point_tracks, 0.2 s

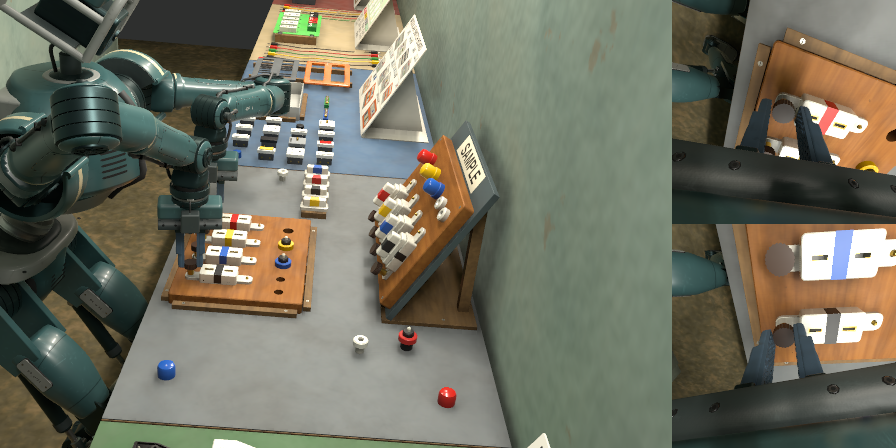R -265 64 1421, -8 88 46, 98 0 18, 22. L -261 -33 1607, -8 88 46, 99 3 11, 28. Base. Camera 1595, 8 -88 -46
0: (189.2, 199.3, 1.366)
1: (177.9, 258.5, 1.417)
2: (201.1, 258.2, 1.425)
10: (209.1, 153.1, 1.552)
11: (220.4, 207.3, 1.610)
12: (197.0, 206.5, 1.605)
base: (0.000, 0.000, 0.000)

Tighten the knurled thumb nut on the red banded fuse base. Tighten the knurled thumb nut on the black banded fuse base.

0: (189.1, 199.4, 1.365)
1: (175.5, 262.5, 1.404)
2: (203.1, 254.4, 1.437)
10: (209.0, 153.1, 1.552)
11: (219.9, 204.5, 1.621)
12: (197.1, 209.2, 1.594)
